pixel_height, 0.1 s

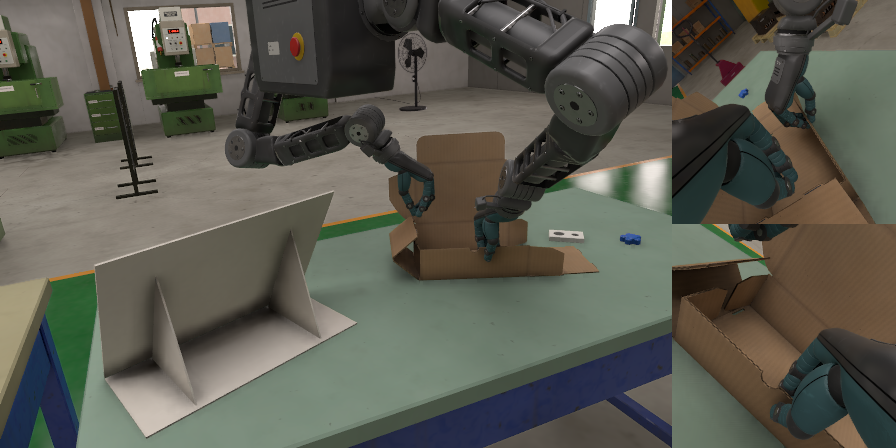R 301 463 998, 0 100 0, -16 0 99, 0, tips 16 40 123, 20 52 125, 5 50 123, -12 48 122. L 155 369 1052, 1 100 -1, -100 1 5, 0, tips 14 -43 123, 21 -52 125, 4 -52 125, -12 -51 121. Base. Camera 521, -2 35 94, 100 7 0

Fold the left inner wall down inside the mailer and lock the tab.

R486258049499500500500t503530485i500479490m500494497r500500500 L409215137501497481546t500534504i502467503m499468504r498468504 B500500500
